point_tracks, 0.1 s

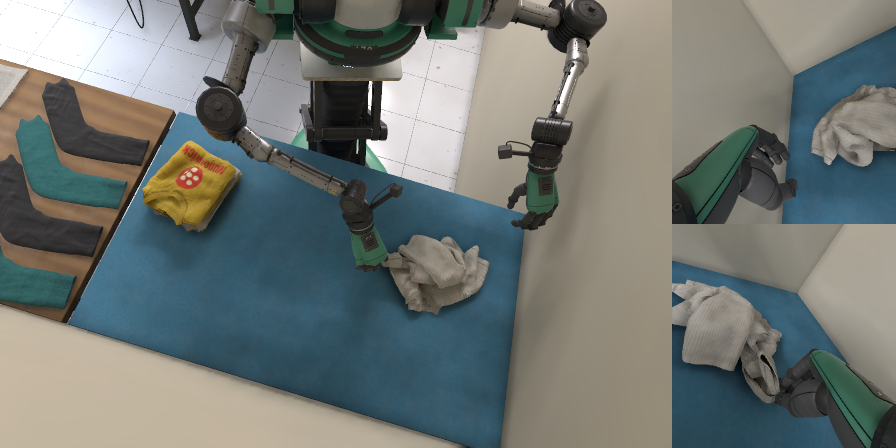R 94 86 1021, -2 32 95, 43 86 -28, 0, tips 14 43 125, 24 52 126, 5 48 123, -13 47 122, -28 49 109. L 437 -27 969, -10 35 93, -21 -92 32, 28, tips 15 -27 124, 21 -69 125, 4 -71 125, -12 -72 121, -28 -74 109. Base. Camera 1031, 9 -35 -93
0: (376.7, 243.7, 0.908)
1: (369.5, 252.7, 1.024)
2: (373.0, 259.6, 1.019)
3: (0.014, 0.043, 0.125)
4: (0.024, 0.052, 0.126)
5: (0.005, 0.048, 0.123)
6: (-0.013, 0.047, 0.122)
7: (-0.028, 0.049, 0.109)
10: (542.1, 191.3, 0.857)
11: (510.0, 203.0, 0.977)
12: (517.0, 221.1, 0.962)
13: (0.015, -0.027, 0.124)
14: (0.021, -0.069, 0.125)
15: (0.004, -0.071, 0.125)
16: (-0.012, -0.072, 0.121)
17: (-0.028, -0.074, 0.109)
base: (0.000, 0.000, 0.000)

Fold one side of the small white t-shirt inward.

0: (376.6, 243.8, 0.908)
1: (369.5, 252.7, 1.024)
2: (373.0, 259.6, 1.019)
3: (0.018, 0.072, 0.110)
4: (0.019, 0.033, 0.118)
5: (0.005, 0.043, 0.121)
7: (-0.027, 0.049, 0.109)
10: (539.8, 202.8, 0.865)
11: (508.1, 212.4, 0.985)
12: (515.4, 232.6, 0.967)
13: (0.015, -0.023, 0.125)
14: (0.021, -0.071, 0.125)
15: (0.004, -0.072, 0.125)
16: (-0.012, -0.072, 0.122)
